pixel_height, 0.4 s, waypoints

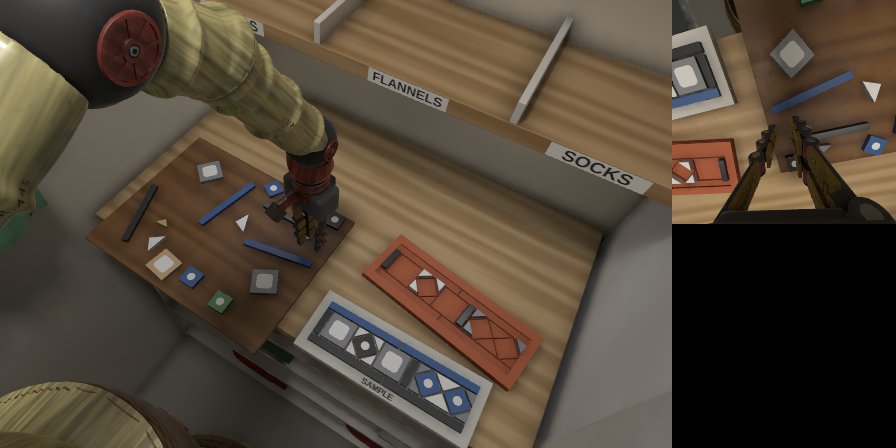R -21 781 491, 1 100 0, -73 0 68, 23. Base. Camera 845, 3 83 56, 100 -3 0

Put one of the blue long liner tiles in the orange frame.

R247210063500500501500 B500500500
